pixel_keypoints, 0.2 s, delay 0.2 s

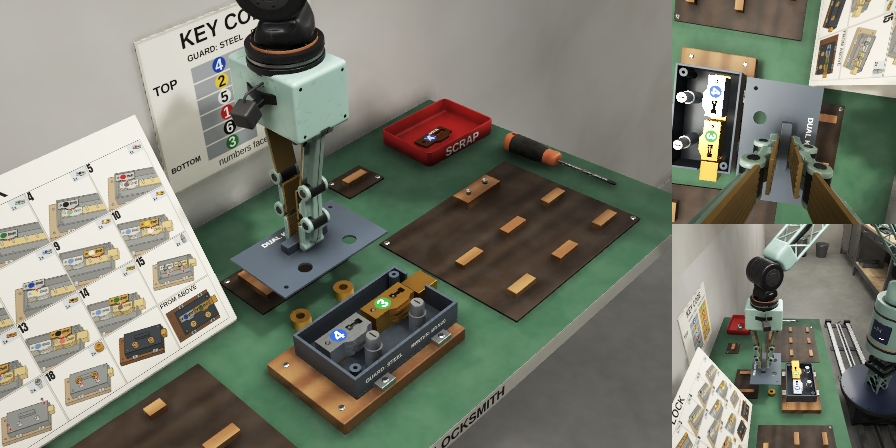R -43 3 1071, 6 80 60, -69 -40 60, 15. Base. Camera 750, -8 -81 -59

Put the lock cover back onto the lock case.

R507431434520558442508548434 B500500500
